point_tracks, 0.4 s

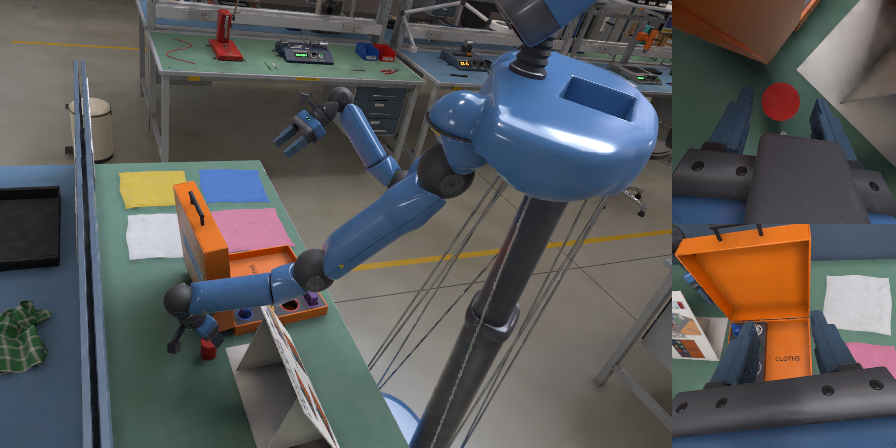R -154 -226 1572, -76 65 -9, -55 -56 62, 53. L -337 294 1415, 9 53 84, 82 44 -36, 61. Base. Camera 1978, 18 -81 -56
0: (313.5, 120.6, 1.582)
1: (288.8, 152.3, 1.549)
2: (276.5, 140.5, 1.595)
10: (193.6, 316.6, 1.313)
11: (219.1, 341.7, 1.400)
12: (196.8, 325.9, 1.429)
base: (0.000, 0.000, 0.000)

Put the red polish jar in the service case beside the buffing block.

0: (313.4, 120.6, 1.582)
1: (288.7, 152.3, 1.550)
2: (276.4, 140.5, 1.595)
10: (194.4, 318.9, 1.322)
11: (219.1, 344.5, 1.408)
12: (196.9, 328.8, 1.437)
